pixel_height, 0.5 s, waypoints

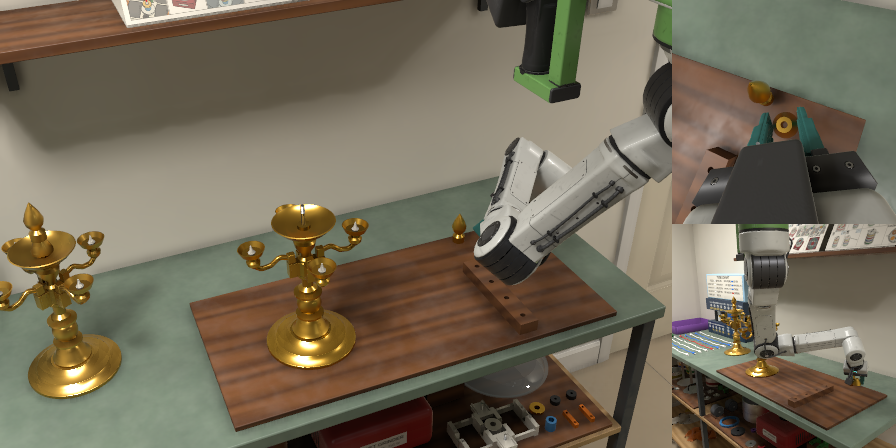R 307 976 1500, -47 79 39, 63 0 78, 37. Base. Camera 1035, -2 54 84, 100 4 0

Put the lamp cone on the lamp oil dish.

R444201178500516500463 B500500500
